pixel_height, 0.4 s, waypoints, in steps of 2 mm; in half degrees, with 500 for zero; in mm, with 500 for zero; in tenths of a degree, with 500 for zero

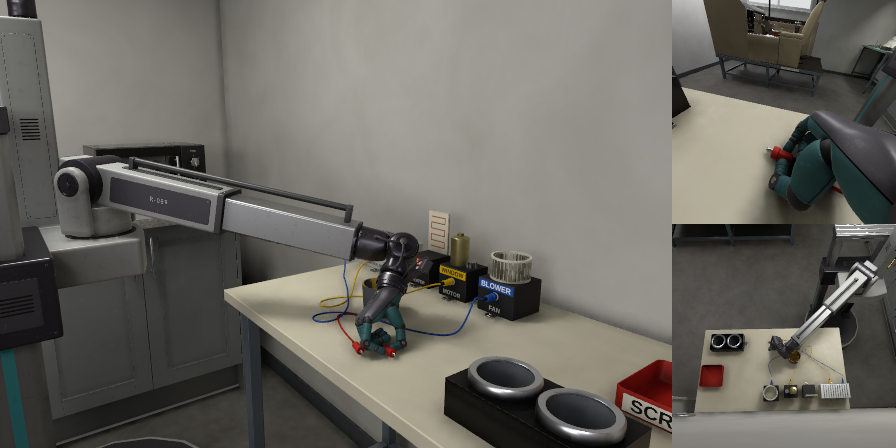R 96 451 877, 24 86 -44, -88 1 -47, 0, tips 19 35 103, 19 59 103, 6 34 81, -8 30 74, -17 31 65. Base. Camera 1297, 0 21 98, 100 1 0

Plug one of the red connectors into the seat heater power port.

R387352427500500500501t499507496i502490495m500499494r500498494l500499495 B500500500
